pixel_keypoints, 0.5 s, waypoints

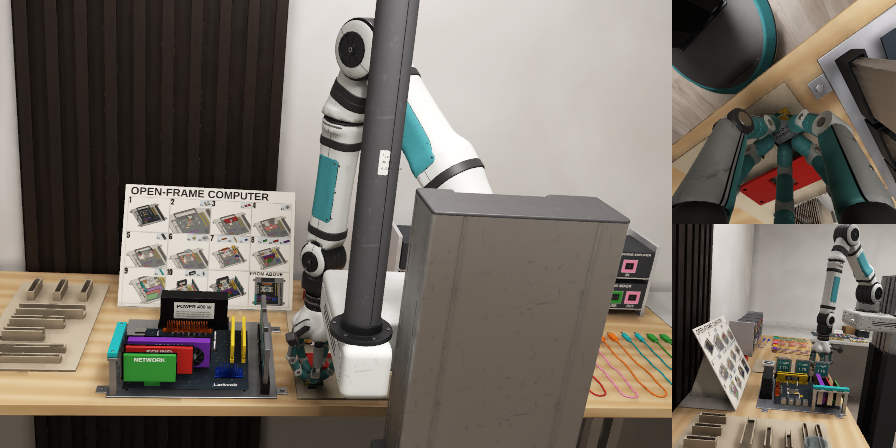R -47 299 1464, -9 94 34, -13 -35 93, 21, tips 0 -20 146, 19 -6 147, 9 15 146, -10 15 146, -19 -5 147. Base. Camera 805, 9 -94 -33

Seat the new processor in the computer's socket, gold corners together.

R480586483476672489475663479t500503499i494501497m499496499r501497498l505501498 B500500500
